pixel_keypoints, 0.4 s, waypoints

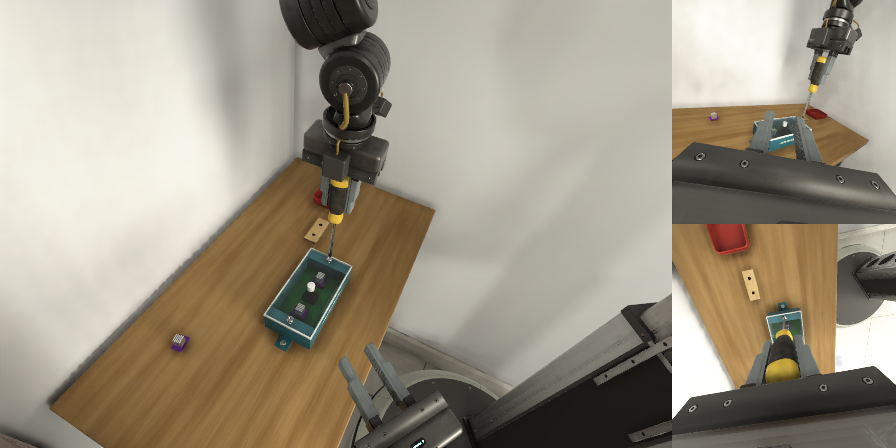R 4 -38 562, -10 67 73, 92 34 -20, 29. L 30 172 436, -49 -67 56, 87 -30 39, 28. Camera 1326, 10 -67 -73

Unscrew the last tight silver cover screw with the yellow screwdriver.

R510376510497465506506473511 L582852500
